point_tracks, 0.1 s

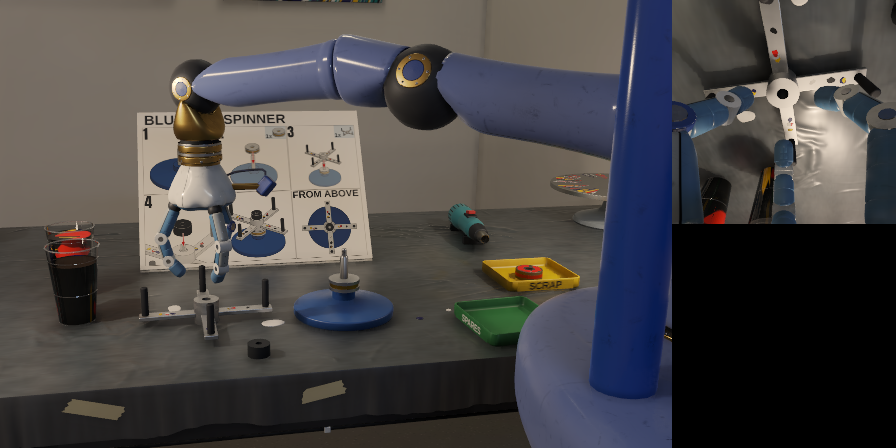R -186 60 1032, 0 97 25, -42 22 -88, 56, tips 0 -36 146, 31 18 147, -31 18 147. Base. Camera 395, 1 -97 -24
0: (200.7, 182.5, 1.003)
1: (219.3, 258.0, 1.065)
2: (188.9, 272.7, 0.999)
3: (0.000, -0.036, 0.146)
4: (0.031, 0.018, 0.147)
5: (-0.031, 0.018, 0.147)
base: (0.000, 0.000, 0.000)

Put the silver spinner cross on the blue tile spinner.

0: (201.2, 184.6, 1.004)
1: (219.6, 259.8, 1.067)
2: (189.1, 274.6, 1.000)
5: (-0.031, 0.018, 0.146)
